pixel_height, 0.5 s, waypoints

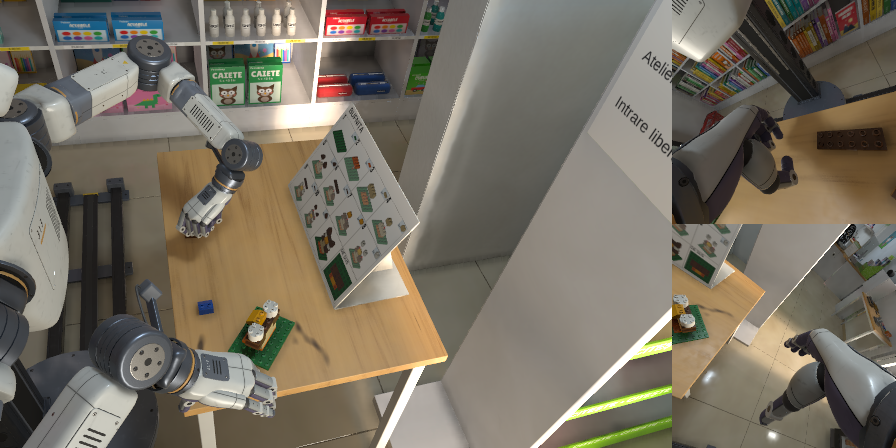R -67 768 357, 0 100 0, 97 0 25, 96, tips 15 -12 123, 21 106 124, 4 106 125, -13 107 122, -28 104 102. L -198 977 864, 1 100 -2, 77 1 64, 16, tips 17 -25 106, 17 -69 108, 6 -43 74, -10 -40 66, -22 -39 60. Base. Camera 1035, 9 72 68, 99 -12 0

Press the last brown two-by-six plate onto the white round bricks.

R225397267 L191215033502558500501t500501500i500500500m500499499r500500499l500500500 B500500500
